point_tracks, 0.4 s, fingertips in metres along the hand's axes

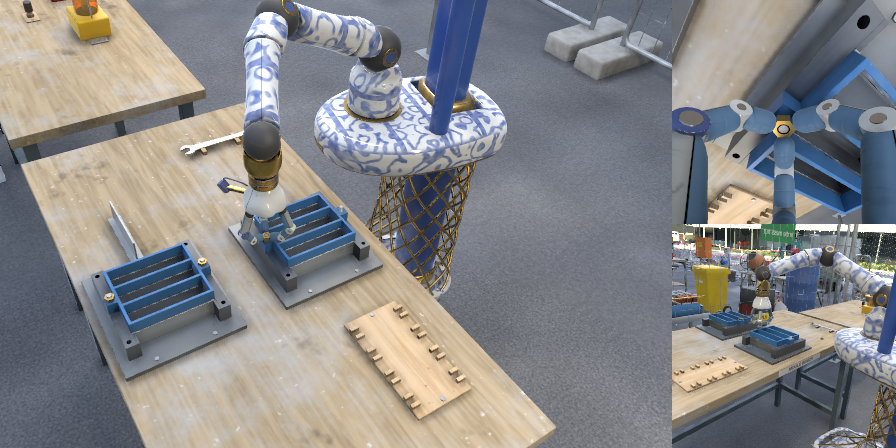R -151 27 1355, -4 73 68, 74 -43 51, 17, tips 0 -16 133, 15 8 133, -15 9 133. Base. Camera 1031, 5 -73 -68
0: (263.2, 193.1, 1.274)
1: (258.1, 239.6, 1.345)
2: (272.0, 231.9, 1.365)
3 thumb: (0.000, -0.016, 0.133)
4 index: (0.015, 0.008, 0.133)
5 middle: (-0.015, 0.009, 0.133)
base: (0.000, 0.000, 0.000)

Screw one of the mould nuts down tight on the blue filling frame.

0: (263.4, 193.1, 1.274)
1: (261.5, 237.7, 1.350)
2: (269.0, 233.7, 1.360)
3 thumb: (0.000, -0.007, 0.128)
4 index: (0.002, 0.001, 0.125)
5 middle: (-0.002, 0.001, 0.125)
